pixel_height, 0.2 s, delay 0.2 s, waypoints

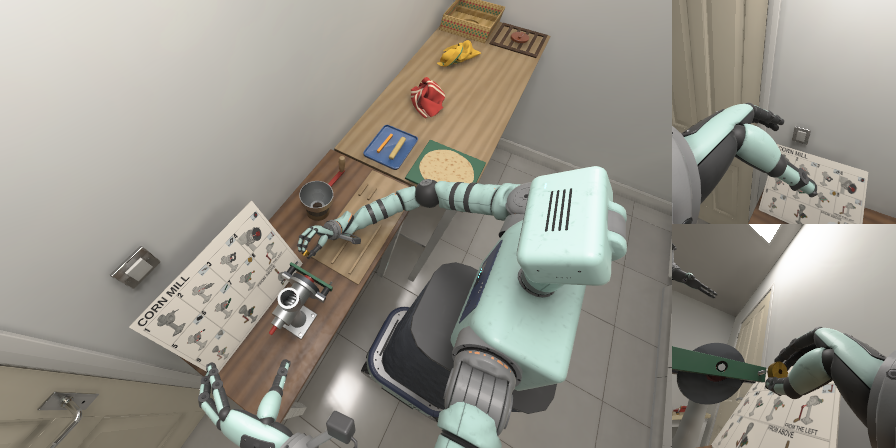R -89 817 390, -51 9 -85, -46 -87 19, 20, tips 13 21 104, 18 54 105, 4 54 106. L -121 467 43, -20 50 84, 97 22 10, 81, tips 13 10 103, 18 -89 104, 3 -89 105. Base. Camera 982, 0 86 51, 100 0 0

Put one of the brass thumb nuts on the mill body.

R301255171492502504485t501514497i499492497m500494498 L248367515500500500500 B500500500
